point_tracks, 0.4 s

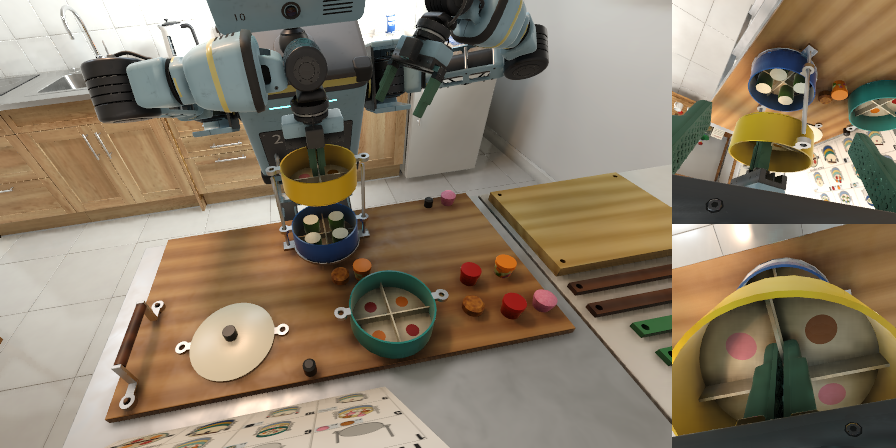R -36 -108 664, 7 75 66, 98 -16 7, 2. L 134 -258 675, -39 85 35, 55 52 -65, 110. Base. Camera 1410, -7 -75 -66
0: (310.4, 115.5, 0.585)
1: (312.3, 172.1, 0.663)
2: (322.9, 170.5, 0.664)
10: (425.9, 42.4, 0.632)
11: (420.2, 110.6, 0.632)
12: (378.7, 93.9, 0.717)
base: (0.000, 0.000, 0.000)

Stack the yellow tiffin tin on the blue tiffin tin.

0: (310.2, 118.3, 0.589)
1: (312.7, 174.2, 0.667)
2: (322.1, 172.8, 0.668)
10: (425.9, 42.4, 0.633)
11: (420.2, 110.6, 0.632)
12: (378.7, 93.9, 0.717)
